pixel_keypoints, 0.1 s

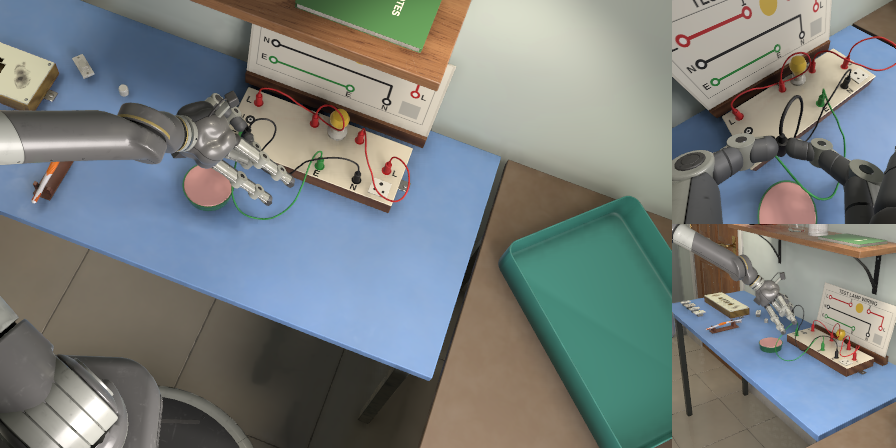R -164 -169 1441, 50 -11 86, 51 84 -19, 6, tips 0 -18 157, 30 127 155, 0 11 160, -30 126 156. Base. Camera 1410, 11 -41 -90

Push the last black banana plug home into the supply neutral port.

R370350522412336515418347516t500514492i500500500m500478485r500500500 B500500500
